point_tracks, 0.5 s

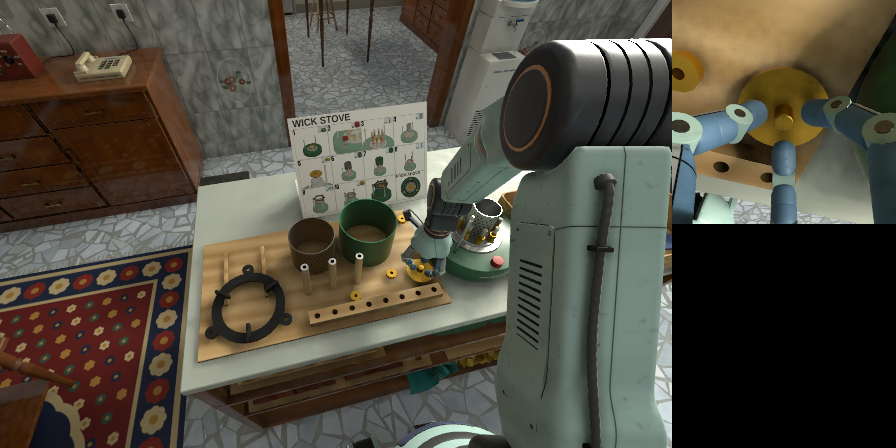R 227 110 786, 0 65 76, 100 -3 2, 28, tips 0 -22 146, 19 11 146, -19 11 146. Base. Head -12 50. Camera 1534, 0 -64 -77
0: (432.2, 236.5, 0.695)
1: (412.0, 264.9, 0.786)
2: (430.1, 264.3, 0.787)
3: (0.000, -0.022, 0.146)
4: (0.019, 0.011, 0.146)
5: (-0.019, 0.011, 0.146)
base: (0.000, 0.000, 0.000)
head: (-0.211, 0.872)

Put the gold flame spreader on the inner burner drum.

0: (431.3, 238.6, 0.702)
1: (413.2, 266.3, 0.793)
2: (427.5, 265.8, 0.793)
3: (0.000, -0.017, 0.146)
4: (0.015, 0.008, 0.145)
5: (-0.012, 0.007, 0.145)
